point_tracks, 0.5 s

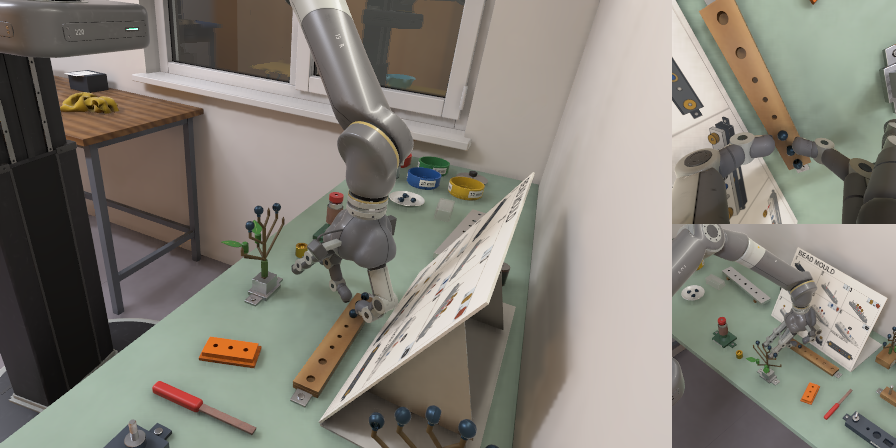R 29 136 736, -9 88 46, -61 -41 68, 20, tips 0 -23 158, 30 125 157, 0 20 160, -30 125 157. Camera 494, 9 -88 -46
0: (360.6, 242.1, 0.681)
1: (359.8, 310.4, 0.723)
2: (344.6, 297.5, 0.750)
3: (0.000, -0.023, 0.158)
4: (0.030, 0.125, 0.157)
5: (0.000, 0.020, 0.160)
6: (-0.030, 0.125, 0.157)

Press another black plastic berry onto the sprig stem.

0: (360.4, 251.9, 0.690)
1: (359.5, 318.8, 0.731)
2: (344.6, 305.8, 0.758)
